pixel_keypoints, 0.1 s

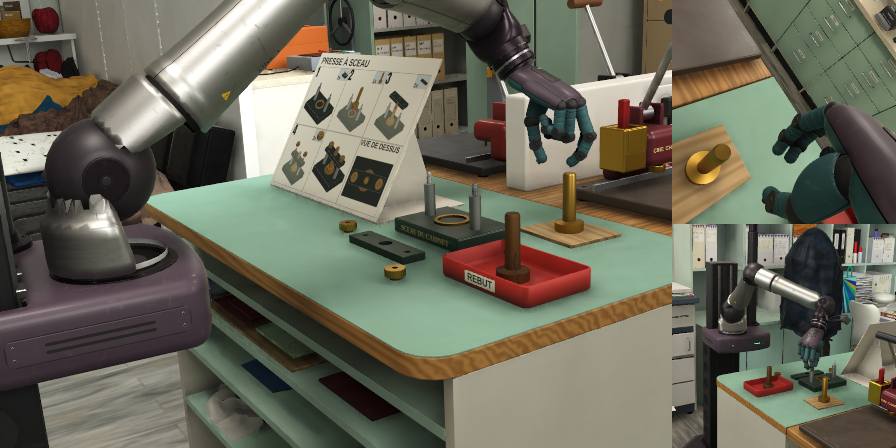R 324 -100 1209, 6 96 26, 84 9 -53, 31, tips 15 24 124, 24 70 125, 7 70 125, -10 40 66, -21 39 59. Camera 382, -7 -96 -27

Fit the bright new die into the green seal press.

R729280534711398534747401534t500499500i500499500m500500500r500500500l500500500
